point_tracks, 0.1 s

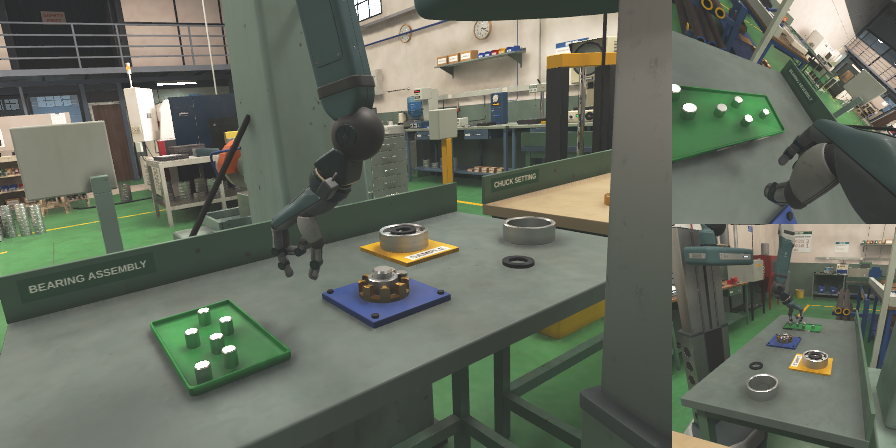R -57 74 734, 9 97 23, -88 -3 48, 17, tips 15 24 125, 16 69 125, 6 43 74. Base. Camera 318, -9 -97 -23
0: (290.7, 195.5, 0.706)
1: (309.2, 270.0, 0.725)
2: (289.7, 268.1, 0.743)
3: (0.015, 0.024, 0.125)
4: (0.016, 0.069, 0.125)
5: (0.006, 0.043, 0.074)
base: (0.000, 0.000, 0.000)

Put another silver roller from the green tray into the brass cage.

0: (257.3, 200.1, 0.688)
1: (277.7, 275.9, 0.709)
2: (257.4, 274.5, 0.724)
4: (0.015, 0.069, 0.125)
